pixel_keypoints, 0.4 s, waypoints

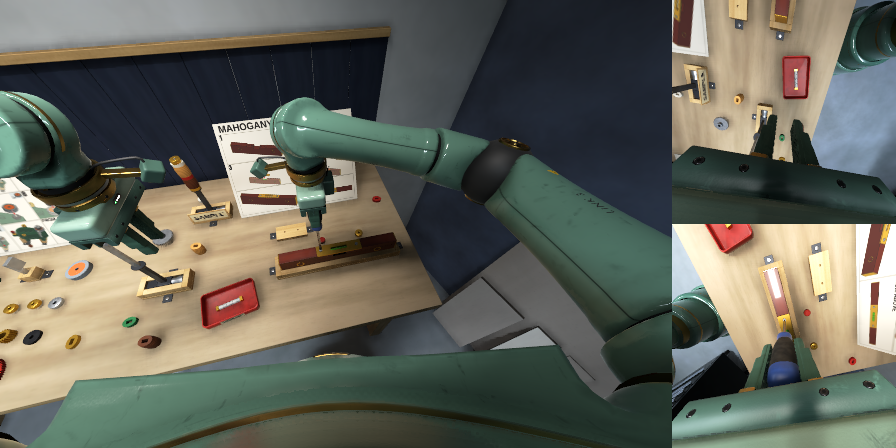R -49 -18 499, 1 57 82, -18 -81 56, 29. L -326 30 394, 0 58 82, 15 81 -57, 21. Base. Head -4 54. Camera 629, 0 -58 -81

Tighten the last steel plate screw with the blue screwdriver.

R471429508478494523477484490 E500500
